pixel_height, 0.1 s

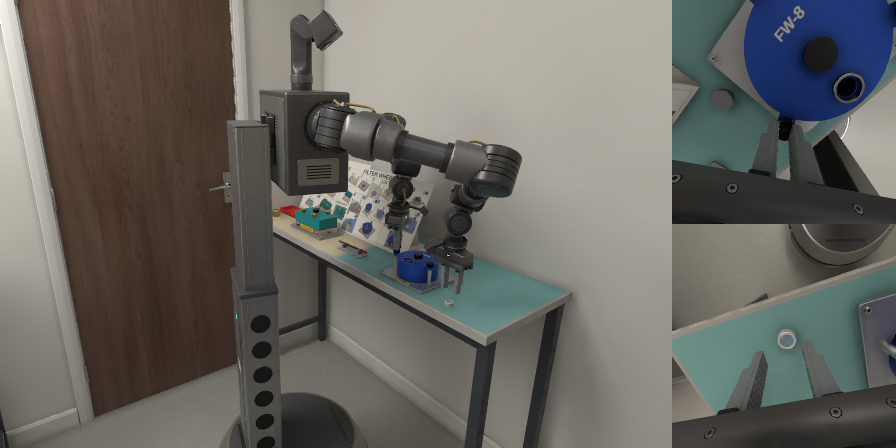R 349 576 1198, 0 100 -1, -53 1 85, 39. L 220 538 1446, 0 100 0, -40 0 -92, 13. Base. Camera 639, 0 30 95, 100 -1 0

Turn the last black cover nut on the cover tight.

R450286063500500500500 L396248089500500500500 B500500500
